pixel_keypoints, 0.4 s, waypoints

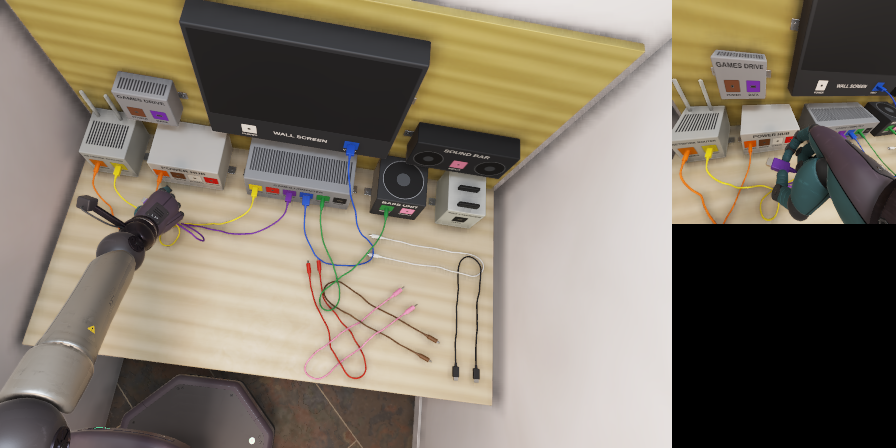R -408 -38 984, -45 1 89, 61 -73 32, 4, tips 18 33 106, 19 60 108, 7 45 62, -10 43 56, -22 42 51. Base. Camera 1158, 11 -31 -94

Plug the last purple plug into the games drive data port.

R309455499310455507317450503t502517491i502483489m500499501r500500500l501499501 B500499500
